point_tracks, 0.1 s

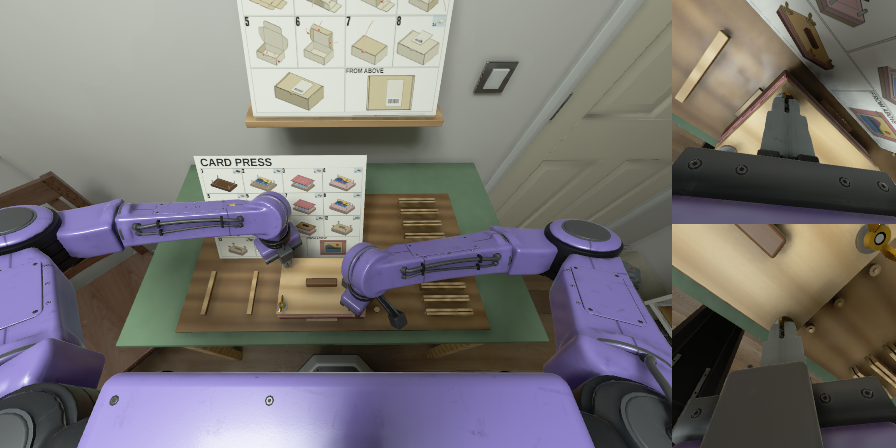R 56 189 608, 0 54 84, 63 -66 42, 3. L -132 95 668, 0 54 84, 82 -48 31, 3. Base. Head 0 57. Camera 704, 0 -54 -84
0: (363.2, 285.3, 0.507)
1: (355.6, 305.8, 0.603)
2: (361.4, 298.2, 0.613)
10: (275.7, 236.3, 0.567)
11: (288.5, 256.8, 0.671)
12: (280.8, 261.3, 0.664)
base: (0.000, 0.000, 0.000)
head: (0.001, 1.000)

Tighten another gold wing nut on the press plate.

0: (363.2, 285.3, 0.507)
1: (351.5, 310.9, 0.597)
2: (365.2, 293.3, 0.619)
10: (275.6, 236.7, 0.566)
11: (288.2, 257.8, 0.670)
12: (281.0, 260.9, 0.665)
